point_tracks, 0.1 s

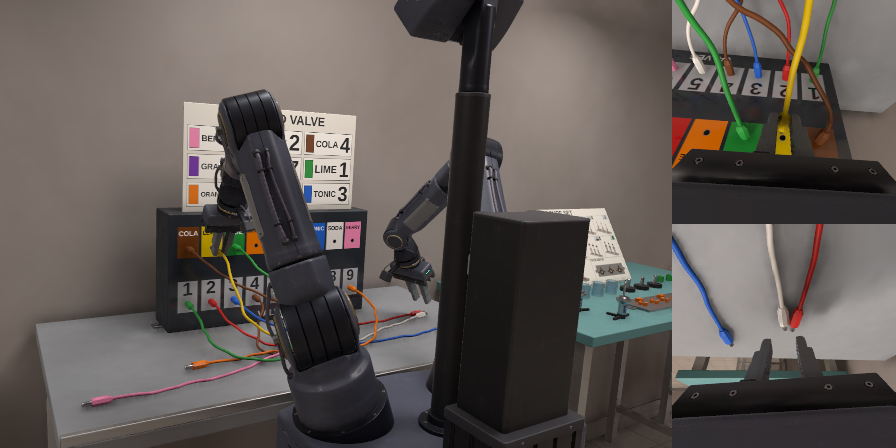R 237 204 1573, 34 81 49, -69 -14 71, 29. L -274 60 1335, -31 76 57, -86 3 -51, 14. Base. Camera 475, 5 -99 -14
0: (408.4, 263.2, 1.514)
1: (427.4, 298.5, 1.555)
2: (413.1, 294.4, 1.590)
10: (229.6, 208.9, 1.267)
11: (211.9, 248.7, 1.326)
12: (226.0, 248.0, 1.343)
base: (0.000, 0.000, 0.000)

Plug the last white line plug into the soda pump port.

0: (408.4, 263.1, 1.514)
1: (427.4, 298.5, 1.555)
2: (413.2, 294.4, 1.590)
10: (228.5, 208.1, 1.269)
11: (213.8, 247.8, 1.332)
12: (222.1, 247.4, 1.342)
